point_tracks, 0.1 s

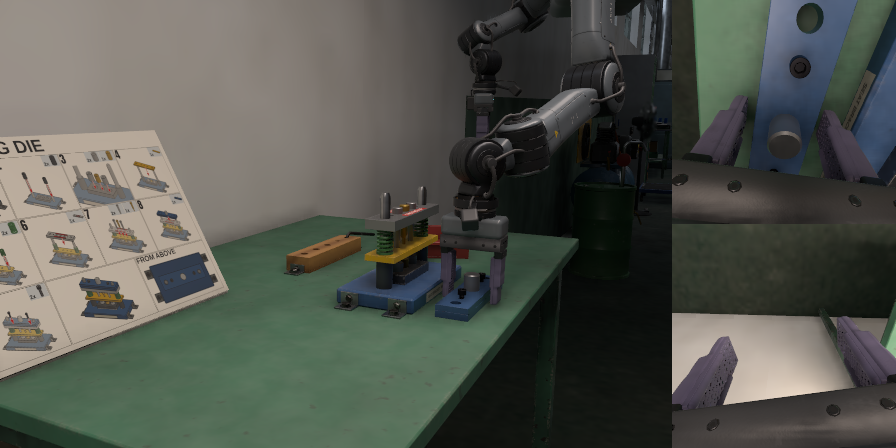R 415 -244 1854, 0 98 18, -27 17 -95, 94. L 216 108 1041, -1 98 18, -89 -9 45, 66. Base. Camera 1160, 0 -98 -18
0: (483.3, 93.7, 1.833)
1: (482.7, 135.9, 1.908)
2: (480.3, 137.9, 1.800)
10: (473.9, 216.6, 1.020)
11: (444.6, 287.4, 1.061)
12: (497.5, 294.7, 1.022)
base: (0.000, 0.000, 0.000)

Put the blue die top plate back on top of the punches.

0: (483.4, 93.6, 1.833)
1: (482.7, 135.9, 1.908)
2: (480.3, 137.8, 1.801)
10: (473.9, 216.5, 1.020)
11: (456.7, 289.0, 1.052)
12: (484.9, 292.9, 1.031)
